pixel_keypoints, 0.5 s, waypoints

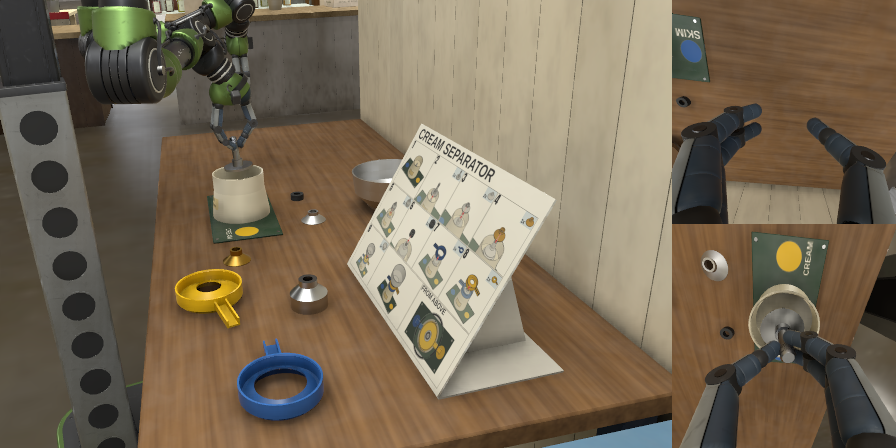R -227 -184 1410, 3 92 38, -92 18 -36, 3, tips 0 -11 144, 12 8 146, -12 10 147. L -261 -376 1728, 3 92 39, -26 -36 89, 50, tips 0 34 145, 12 -32 147, -12 -32 147. Base. Camera 545, -4 -92 -39

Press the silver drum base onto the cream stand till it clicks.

R398304510403383505396384506t500518491i500487493m500483492 L401228500403292502406299498t500500500i500499500m500499500 B500500500
